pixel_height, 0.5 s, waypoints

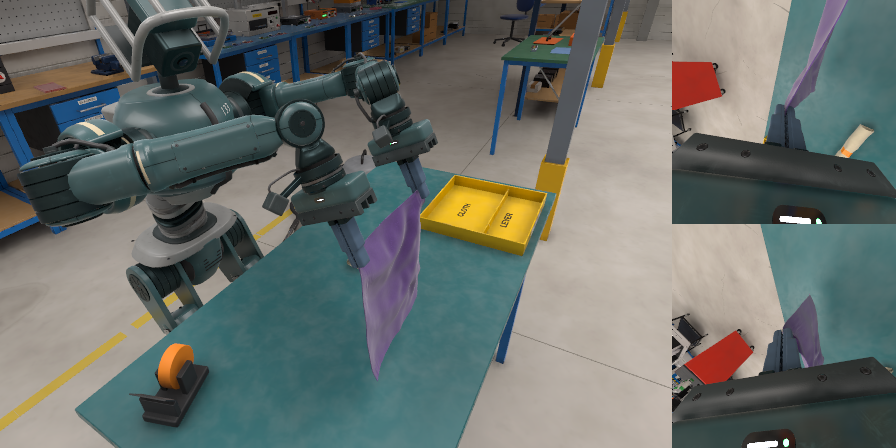R 15 370 493, 36 90 -23, -76 43 49, 1. L 139 369 689, 36 90 -23, -77 43 48, 2. Base. Camera 693, -3 53 85, 100 5 0

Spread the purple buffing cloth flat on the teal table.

R360265309500500500502 L421198309500500500501 B500500500
